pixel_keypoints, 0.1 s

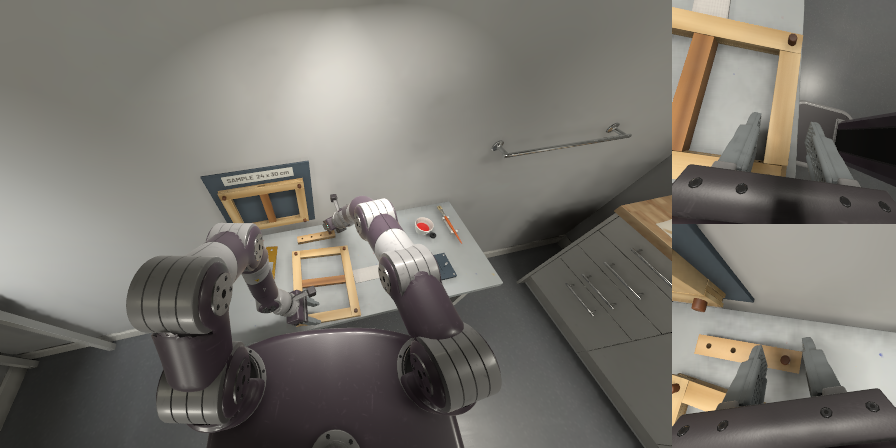R -24 1 1071, -30 13 95, 85 -42 33, 42. L -72 306 854, 53 44 72, 14 80 -59, 52. Base. Camera 944, 0 -59 -80

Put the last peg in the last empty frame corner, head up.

R501493506486502505499494505 L455621500 B500500500
